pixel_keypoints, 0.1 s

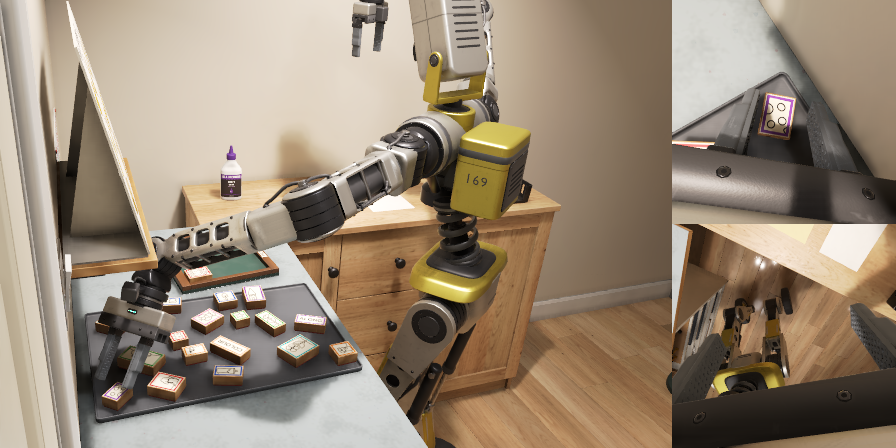R 83 -467 1739, -7 90 42, 50 -33 80, 110. L -361 250 1065, -29 92 -26, -93 -21 30, 43. Base. Camera 756, 7 -90 -42

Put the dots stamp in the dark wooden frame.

R534169500 L308632506267729505298745506 B500500500
